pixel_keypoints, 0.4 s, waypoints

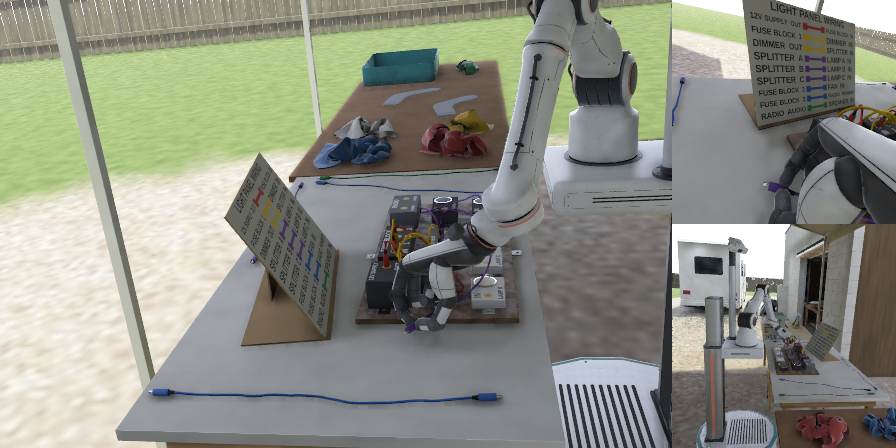R 143 190 1294, -19 97 12, -63 -22 74, 0, tips 24 52 155, 26 78 157, 9 64 89, -14 61 79, -31 59 72. Base. Camera 687, -11 -93 -36

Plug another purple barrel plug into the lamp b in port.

R594526491585625494576620493t500506498i501493497m500499500r500500500l501500500
